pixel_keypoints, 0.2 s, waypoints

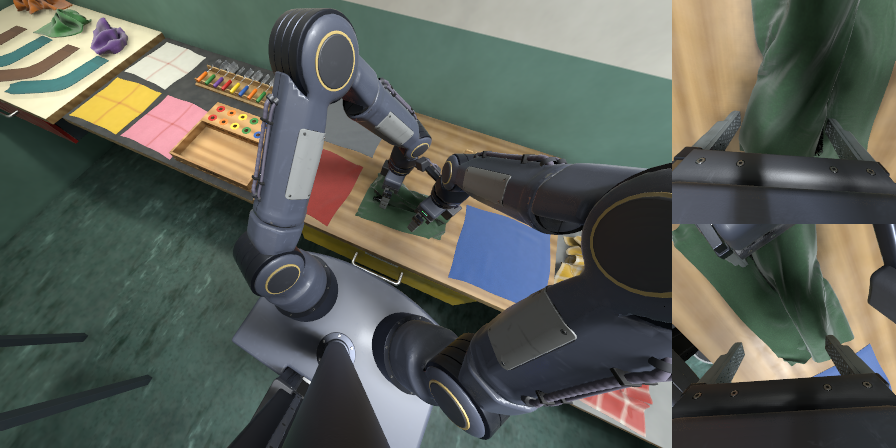R 251 -25 633, 4 31 95, 78 -61 16, 105. L 174 -107 736, -1 41 91, -45 82 -37, 110. Base. Head 30 66. Camera 1463, 0 -40 -91

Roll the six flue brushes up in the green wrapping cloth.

R597474497562507513602480489 L563415503544476501560426504 B500500500
